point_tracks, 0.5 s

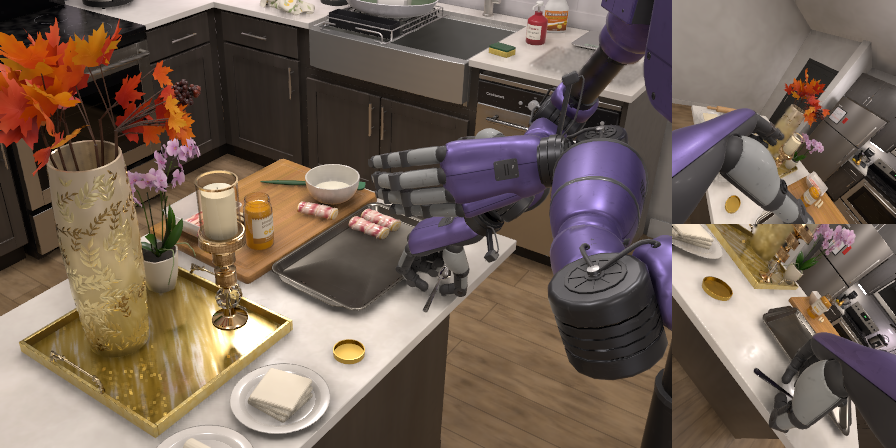R 234 158 1940, 7 77 64, -92 -19 34, 10, tips 29 56 196, 30 109 198, 11 76 130, -17 70 116, -37 69 104. L 166 -129 1540, -49 -10 87, 86 -26 45, 168, tips 26 18 216, 37 -182 218, 7 -183 219, -22 -184 213, -49 -181 180. Camera 1149, -1 -86 -52
0: (433.7, 251.7, 1.864)
1: (439.7, 290.7, 1.935)
2: (427.5, 287.9, 1.945)
3: (0.029, 0.056, 0.196)
4: (0.030, 0.109, 0.198)
5: (0.011, 0.076, 0.130)
6: (-0.017, 0.070, 0.116)
7: (-0.037, 0.069, 0.104)
10: (462.5, 156.9, 1.435)
11: (462.1, 143.9, 1.582)
12: (381.6, 166.2, 1.497)
13: (0.026, 0.018, 0.216)
14: (0.037, -0.182, 0.218)
15: (0.007, -0.183, 0.219)
16: (-0.022, -0.184, 0.213)
17: (-0.049, -0.181, 0.180)

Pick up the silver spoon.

0: (433.8, 253.2, 1.866)
1: (439.7, 292.2, 1.937)
2: (427.5, 289.5, 1.947)
3: (0.029, 0.056, 0.195)
4: (0.030, 0.108, 0.198)
6: (-0.018, 0.071, 0.115)
10: (462.7, 157.0, 1.435)
11: (462.3, 144.1, 1.582)
12: (381.8, 166.2, 1.497)
